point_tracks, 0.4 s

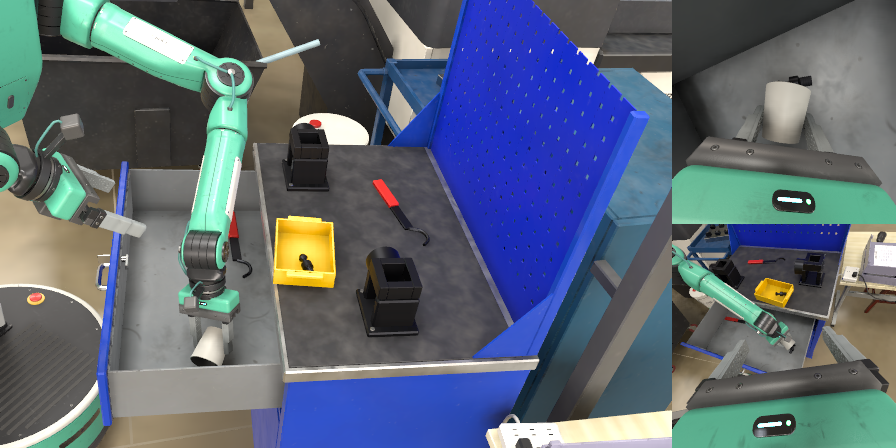R -320 -27 1028, 57 26 78, 57 56 -60, 110. L -248 241 1399, 0 92 40, -94 -13 30, 57. Camera 1809, 13 -77 -62
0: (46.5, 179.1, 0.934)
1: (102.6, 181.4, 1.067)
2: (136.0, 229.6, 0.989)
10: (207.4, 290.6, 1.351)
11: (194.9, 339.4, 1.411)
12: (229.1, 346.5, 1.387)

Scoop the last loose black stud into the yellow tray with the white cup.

0: (46.6, 179.2, 0.934)
1: (102.7, 181.6, 1.067)
2: (136.2, 229.7, 0.989)
10: (187.2, 291.9, 1.342)
11: (180.2, 343.1, 1.398)
12: (213.3, 342.4, 1.393)
